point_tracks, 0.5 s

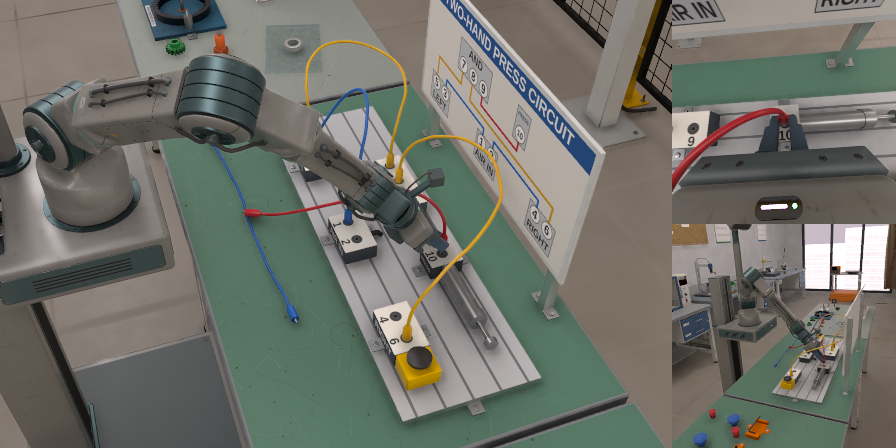R 185 29 1424, 60 40 70, 34 67 -66, 14. Camera 1928, 0 -70 -72
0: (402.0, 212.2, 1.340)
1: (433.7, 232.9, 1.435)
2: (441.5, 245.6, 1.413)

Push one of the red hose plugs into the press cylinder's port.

0: (402.1, 217.7, 1.352)
1: (435.1, 240.5, 1.442)
2: (439.8, 248.0, 1.429)
